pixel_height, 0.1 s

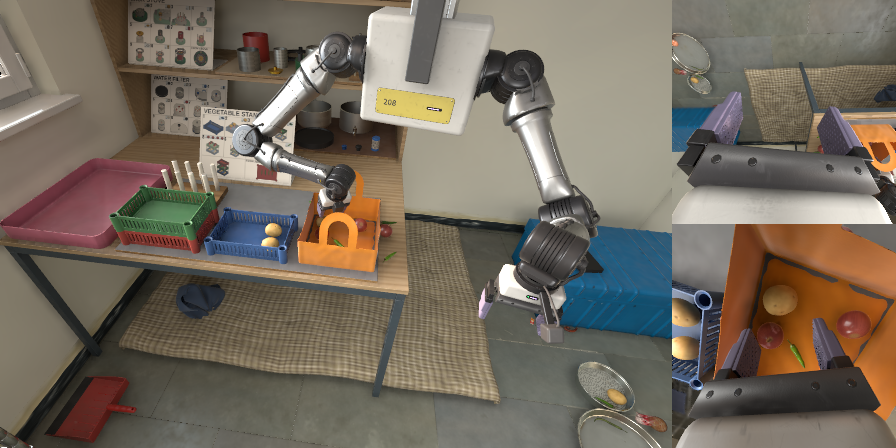R 8 689 920, -15 91 38, 93 0 36, 66. L 356 525 381, 0 100 0, -94 0 33, 94. Base. Camera 813, 2 63 77, 100 -4 0

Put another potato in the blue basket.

R329209119500500500506 L511315287 B500500500
